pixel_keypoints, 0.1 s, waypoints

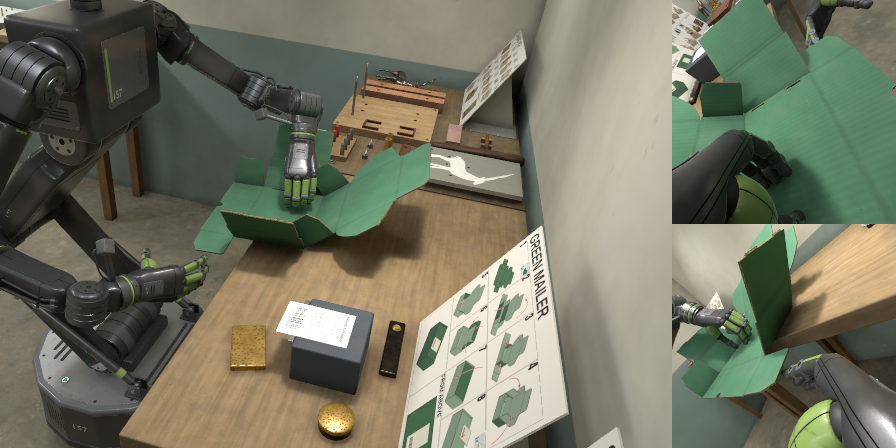R -333 69 1134, -4 -37 93, 98 15 10, 96, tips 15 -12 123, 21 106 124, 4 106 125, -12 107 122, -28 104 102. L -107 -65 1322, -10 79 61, 0 -61 79, 36, tips 15 -22 124, 21 -73 125, 4 -73 125, -12 -73 121, -27 -75 109. Base. Camera 1507, 10 -84 -54

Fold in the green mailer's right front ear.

R326576502312532503368544502t500500500i501500500m500500501r500499500l500500500 L457400504455451507453474504t500500500i500488501m500501500r500500500l500500500 B499500500
